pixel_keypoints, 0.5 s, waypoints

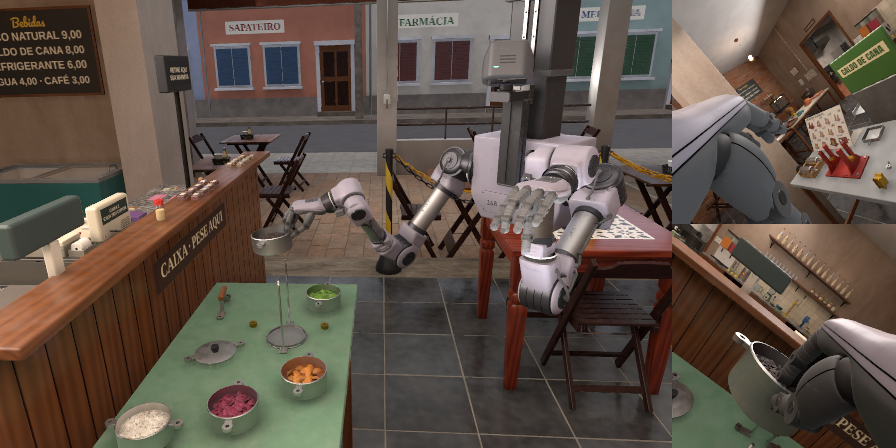R -138 30 1482, -46 84 28, -89 -43 -15, 0, tips 15 41 123, 21 53 125, 5 52 125, -12 60 121, -28 48 110. L 320 22 868, -38 92 -11, 64 35 68, 96, tips 15 12 123, 26 -105 124, 5 -106 125, -16 -106 122, -40 -102 103. Base. Camera 1601, -3 -95 -31

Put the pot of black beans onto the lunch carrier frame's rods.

R483496492468550485462547482t504529485i498480490m500489494r500497499l500500500 L698427500 B500500500
